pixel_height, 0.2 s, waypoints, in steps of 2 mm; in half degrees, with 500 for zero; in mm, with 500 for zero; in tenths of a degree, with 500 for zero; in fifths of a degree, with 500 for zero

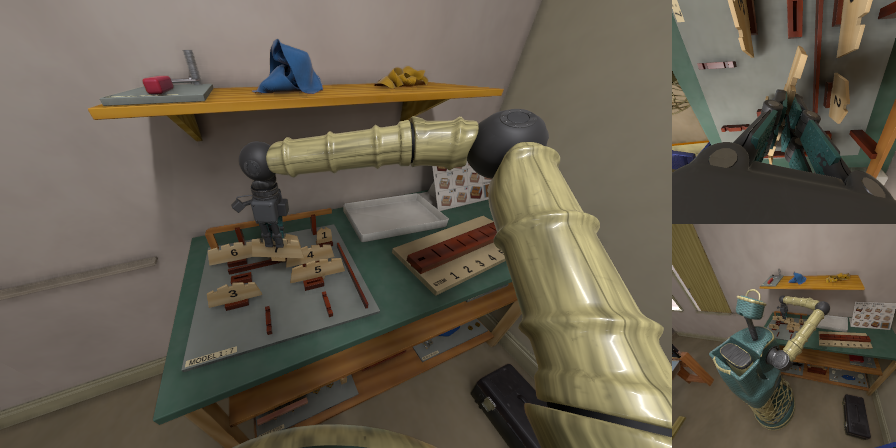R -175 411 494, -1 100 1, 4 0 100, 6. Base. Head 1 36. Camera 1485, 0 58 81, 100 0 0

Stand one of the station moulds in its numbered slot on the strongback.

R293235540500507499495 B500500500 E500500
